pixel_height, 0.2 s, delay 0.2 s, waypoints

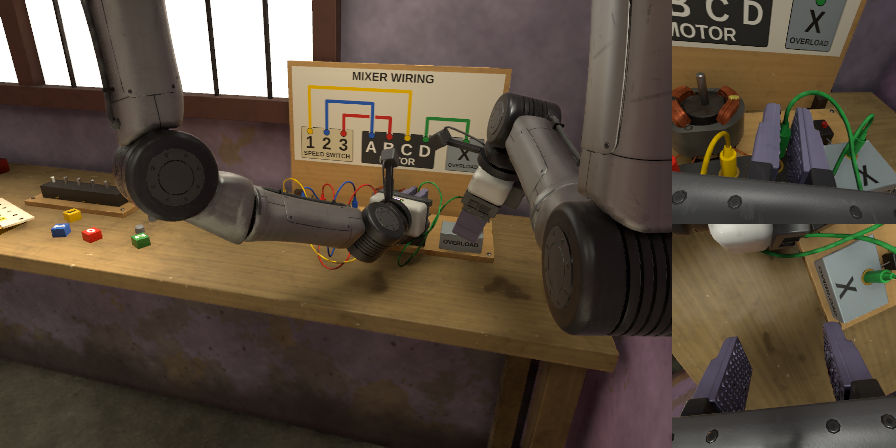R 218 310 681, -18 94 30, 48 -18 86, 60. L 151 329 810, 53 2 85, 85 1 -53, 10. Base. Camera 421, 0 43 91, 100 0 0

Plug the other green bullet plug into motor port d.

R472217112 L416200088501499498490 B500500500
